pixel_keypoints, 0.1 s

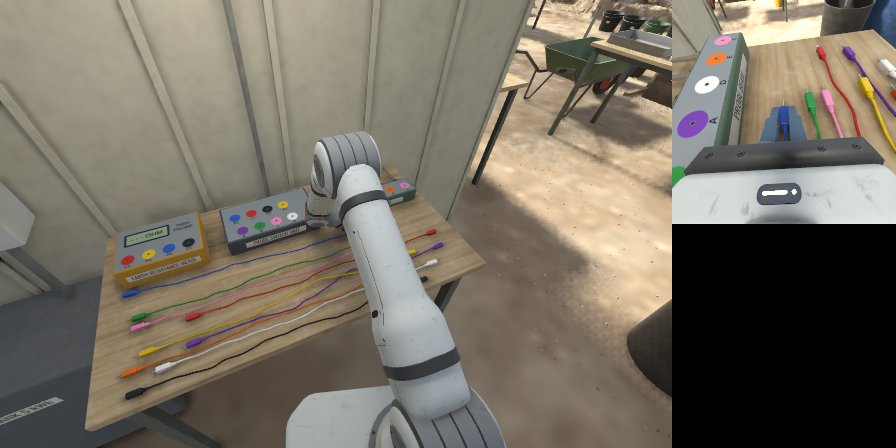R 128 -2 985, 81 14 57, 34 68 -65, 12. Base. Camera 731, 0 -69 -72

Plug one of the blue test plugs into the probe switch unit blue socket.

R510475464538483465541489472 B500500500
